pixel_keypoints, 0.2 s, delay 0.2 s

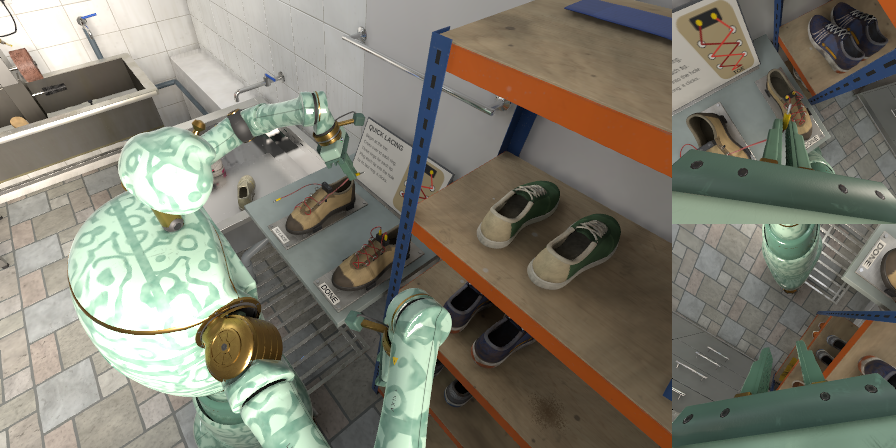R 88 275 674, -15 65 75, 14 -74 66, 34. L 43 -136 962, 46 64 61, -14 73 -66, 7. Base. Camera 974, -2 -67 -74

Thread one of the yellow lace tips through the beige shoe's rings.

R563677501544735501546693501 L494385516511439524511433519 B500500500
